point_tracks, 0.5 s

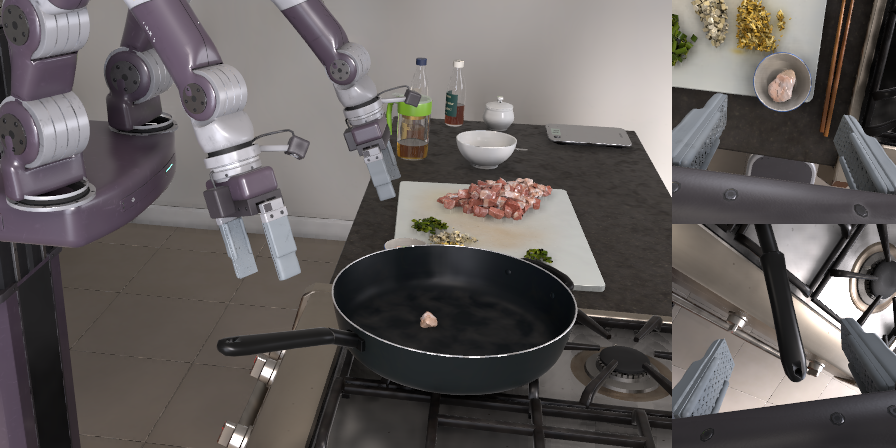R -88 54 1076, 27 95 16, 58 -3 -82, 94. L 95 -75 1540, 33 89 31, -15 37 -92, 94. Camera 684, 2 -92 -38
0: (237.0, 174.3, 1.057)
1: (242.3, 265.4, 1.122)
2: (288.8, 266.6, 1.030)
10: (366.2, 119.4, 1.504)
11: (384.7, 192.1, 1.488)
12: (390.8, 171.4, 1.593)

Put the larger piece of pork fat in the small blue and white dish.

0: (231.6, 153.0, 1.052)
1: (236.6, 245.6, 1.118)
2: (283.1, 245.7, 1.025)
10: (366.5, 119.4, 1.503)
11: (384.9, 192.3, 1.488)
12: (391.0, 171.5, 1.592)
